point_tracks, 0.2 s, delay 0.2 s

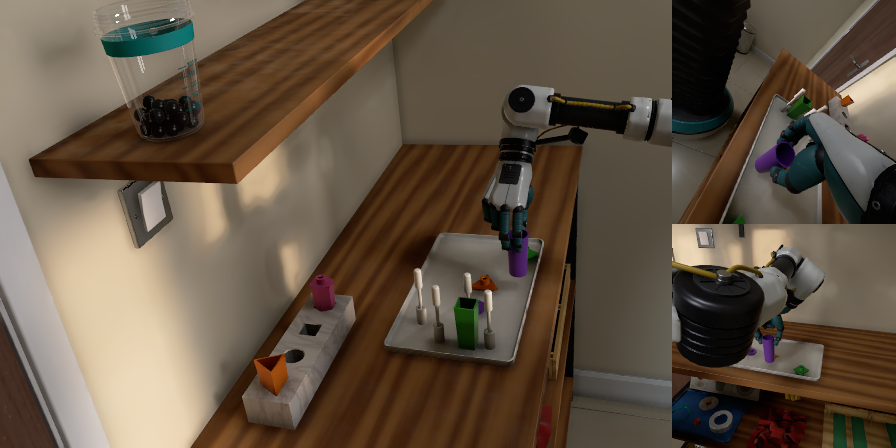R 327 26 1269, 14 88 46, -47 47 -75, 31, tips 15 24 124, 24 70 126, 6 69 125, -10 40 63, -21 40 57. Base. Camera 758, -14 -88 -46
0: (514.6, 177.2, 1.214)
1: (520.0, 230.8, 1.288)
2: (512.3, 244.4, 1.250)
3: (0.015, 0.024, 0.124)
4: (0.024, 0.070, 0.126)
5: (0.006, 0.069, 0.125)
6: (-0.010, 0.040, 0.063)
7: (-0.021, 0.040, 0.057)
base: (0.000, 0.000, 0.000)

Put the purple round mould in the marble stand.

0: (514.1, 176.2, 1.213)
1: (518.4, 231.9, 1.282)
2: (513.0, 241.5, 1.255)
3: (0.016, 0.036, 0.122)
4: (0.023, 0.063, 0.124)
5: (0.006, 0.062, 0.124)
6: (-0.010, 0.040, 0.060)
7: (-0.021, 0.040, 0.054)
